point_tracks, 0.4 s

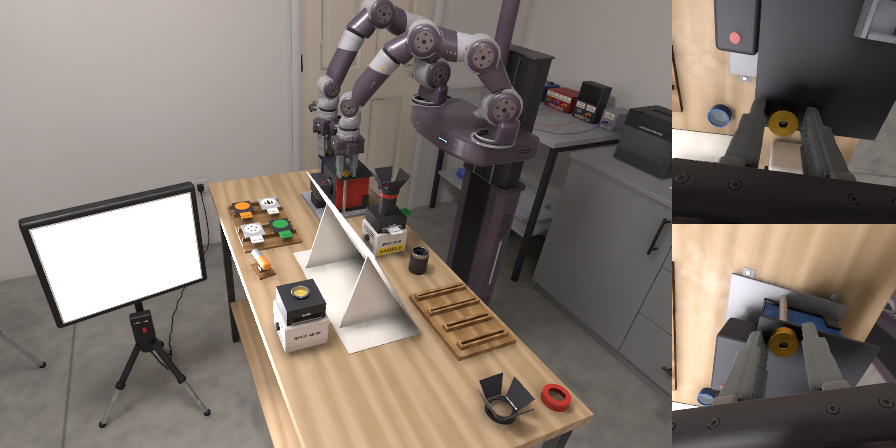R -34 -259 1629, -4 84 54, 66 -38 65, 35. L 33 -166 1493, -4 85 52, 94 -14 31, 35. Base. Camera 810, 4 -85 -53
0: (326.6, 116.7, 1.564)
1: (320.1, 151.7, 1.611)
2: (330.7, 147.4, 1.647)
10: (347.2, 136.5, 1.430)
11: (353.1, 170.8, 1.501)
12: (337.2, 172.7, 1.484)
base: (0.000, 0.000, 0.000)

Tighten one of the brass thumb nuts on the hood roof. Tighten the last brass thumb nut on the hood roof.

0: (326.7, 116.6, 1.565)
1: (325.8, 150.7, 1.621)
2: (325.1, 148.4, 1.637)
10: (347.2, 136.3, 1.430)
11: (346.2, 170.4, 1.501)
12: (344.1, 172.8, 1.485)
